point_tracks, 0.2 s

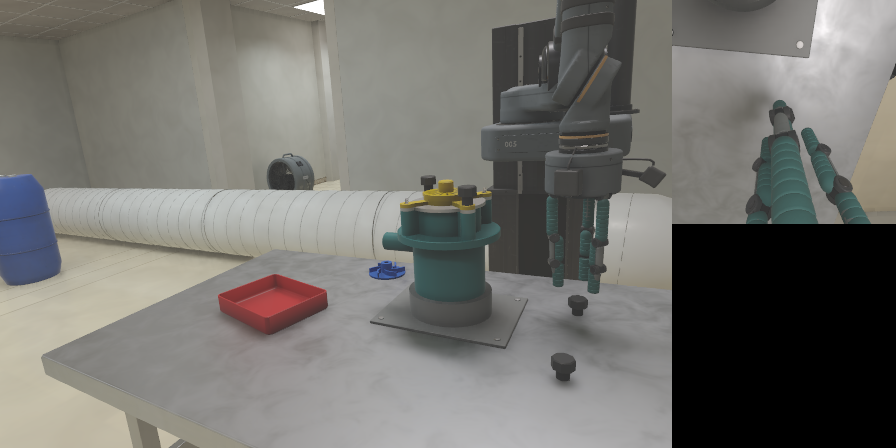R 382 85 697, 10 97 23, -27 -20 94, 42. Camera 1104, -9 -97 -23
0: (580.1, 202.2, 0.668)
1: (593.7, 283.2, 0.667)
2: (562.7, 270.7, 0.726)

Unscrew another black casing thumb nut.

0: (575.4, 166.5, 0.654)
1: (582.1, 250.1, 0.653)
2: (563.6, 238.3, 0.714)
